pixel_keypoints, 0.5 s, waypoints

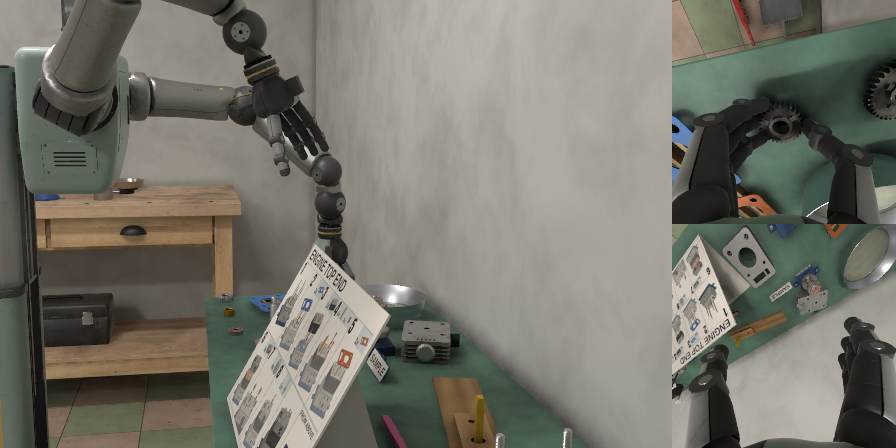R -66 -120 1345, 39 90 18, 30 -31 90, 126, tips 0 -75 145, 23 74 147, 0 74 147, -23 74 147. L -17 177 1899, -1 98 17, 100 3 -8, 44, tips 0 28 144, 23 -24 145, 0 -33 146, -23 -26 145. Base. Camera 512, 1 -99 -17

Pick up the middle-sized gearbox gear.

R437308497450415499479387493t500507500i500493500m500493500r500493500 L492529499501599499482599498t500483496i500505499m500517497r500506499 B500500500
